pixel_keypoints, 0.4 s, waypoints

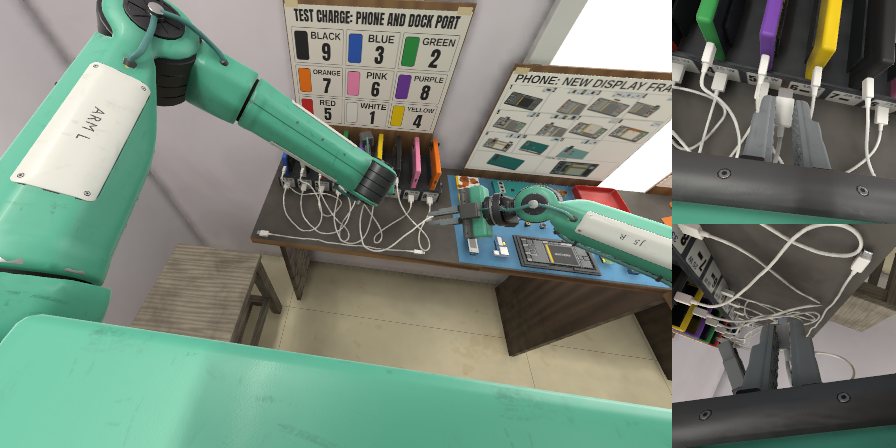R 243 -13 665, -70 12 70, 3 99 -14, 11. L 82 -110 715, 6 -14 99, 100 8 -5, 15. Base. Camera 632, 0 -59 -81

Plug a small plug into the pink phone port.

R641492534592465515591477532 L531454595534452579527450579 B500500500
